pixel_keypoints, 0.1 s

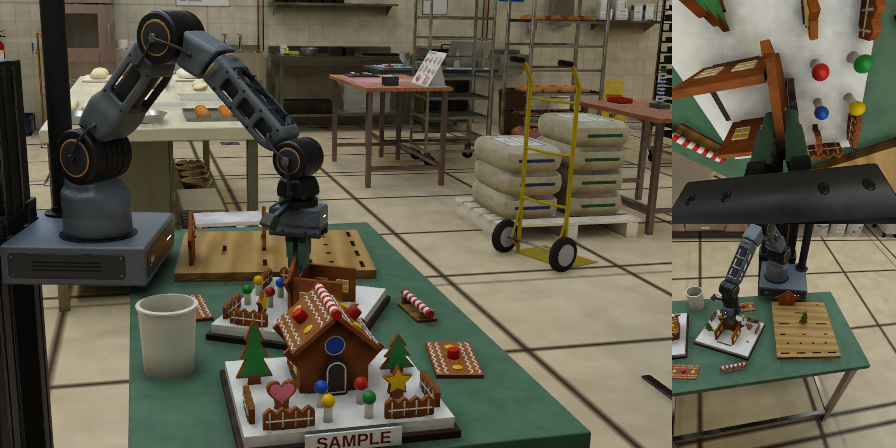R -68 66 1555, -1 97 24, -96 -7 27, 7. Base. Camera 559, 1 -97 -25

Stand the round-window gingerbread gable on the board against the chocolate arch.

R462457500472554499452552501 B500500500
